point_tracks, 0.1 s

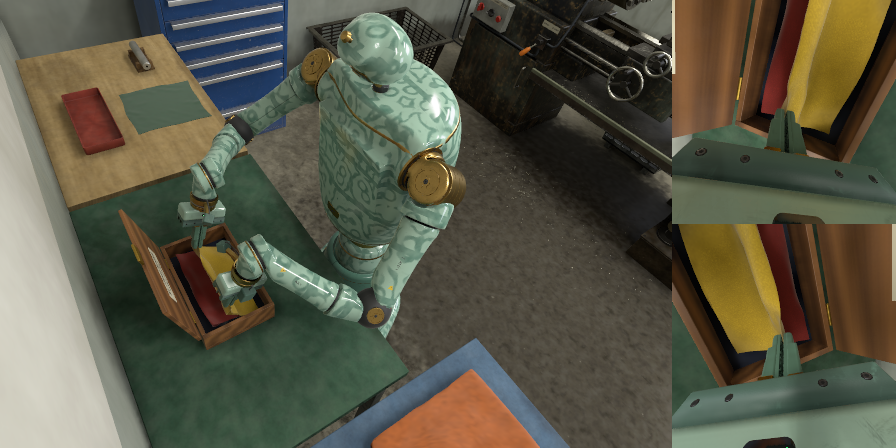R -377 51 1191, -28 82 49, -78 10 -61, 2. L -268 191 1090, -46 59 66, 73 -17 66, 2. Base. Camera 1077, 10 -63 -77
0: (201.9, 204.5, 1.132)
1: (200.0, 241.4, 1.198)
2: (192.0, 242.4, 1.184)
10: (242.8, 275.1, 1.011)
11: (231.2, 298.8, 1.098)
12: (223.2, 301.3, 1.083)
base: (0.000, 0.000, 0.000)

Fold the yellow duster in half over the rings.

0: (200.0, 211.0, 1.148)
1: (194.6, 247.5, 1.208)
2: (187.5, 248.0, 1.195)
10: (240.6, 281.1, 1.028)
11: (225.6, 305.2, 1.107)
12: (218.6, 307.3, 1.093)
